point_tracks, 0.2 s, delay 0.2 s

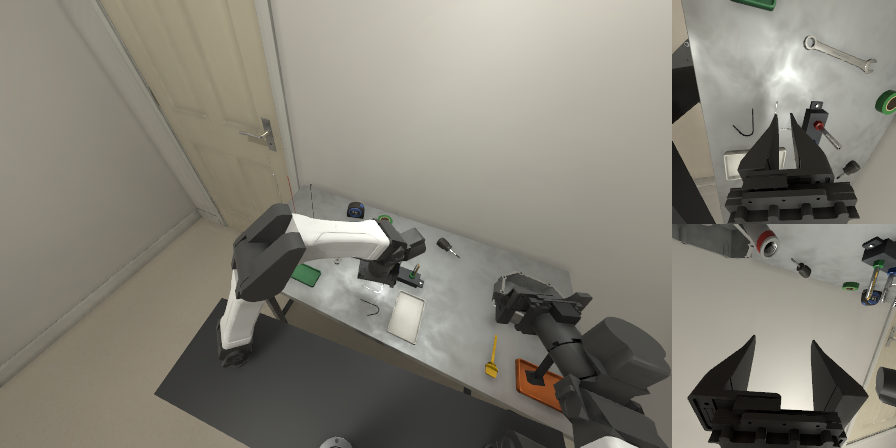R 410 171 513, 16 -53 83, -99 -6 15, 75. L 73 147 676, 3 45 89, 21 -88 44, 17. Camera 703, 0 -65 -76
0: (547.4, 350.5, 0.413)
1: (537.4, 300.1, 0.506)
2: (491.5, 295.7, 0.520)
10: (362.5, 259.5, 0.569)
11: (360.2, 265.8, 0.684)
12: (358.2, 277.7, 0.668)

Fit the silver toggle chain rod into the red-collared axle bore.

10: (384.6, 269.3, 0.598)
11: (373.5, 277.1, 0.709)
12: (369.2, 287.2, 0.690)
